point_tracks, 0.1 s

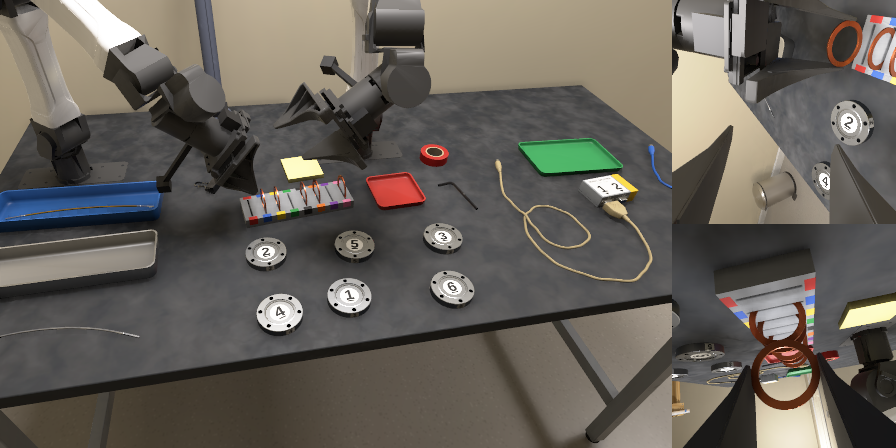R -157 -75 812, 68 34 65, -32 -66 68, 47. L -65 -135 715, -79 59 15, 53 54 66, 72. Camera 1393, 4 -74 -67
0: (187.9, 151.5, 0.734)
1: (251.2, 192.5, 0.789)
2: (244.1, 170.2, 0.835)
10: (354.3, 89.4, 0.697)
11: (310.0, 156.3, 0.745)
12: (275.8, 117.6, 0.684)

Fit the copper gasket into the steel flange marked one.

0: (181.9, 142.2, 0.703)
1: (256.4, 174.4, 0.742)
2: (250.0, 153.6, 0.790)
10: (344.8, 94.6, 0.698)
11: (299.2, 159.5, 0.746)
12: (265.2, 119.9, 0.686)
